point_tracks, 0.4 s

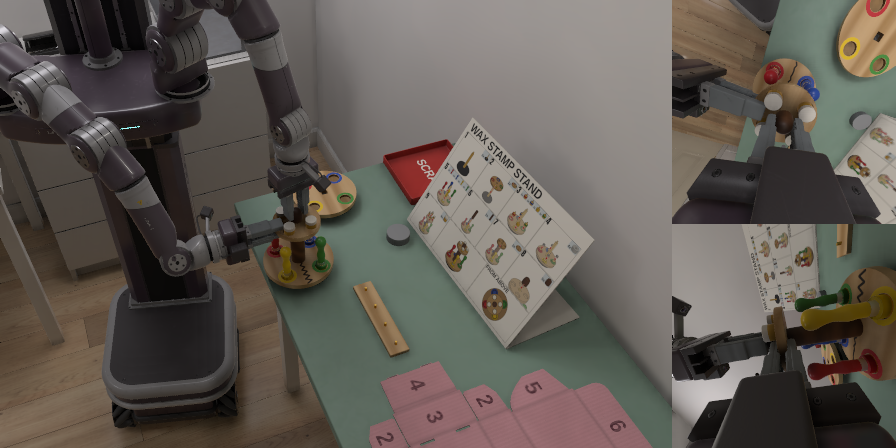R -125 9 1578, 93 -27 25, 1 69 72, 11. L -86 -30 1562, 1 70 71, 84 -39 38, 24. Base. Camera 1279, 0 -70 -71
0: (222.5, 242.9, 1.547)
1: (276.2, 222.3, 1.566)
2: (277.1, 232.2, 1.589)
10: (291.9, 165.9, 1.476)
11: (303.5, 204.6, 1.570)
12: (285.5, 212.7, 1.553)
base: (0.000, 0.000, 0.000)

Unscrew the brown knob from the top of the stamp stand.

0: (222.6, 242.9, 1.547)
1: (276.4, 224.1, 1.571)
2: (277.0, 230.5, 1.585)
10: (291.6, 166.0, 1.478)
11: (305.2, 203.8, 1.574)
12: (283.1, 213.6, 1.553)
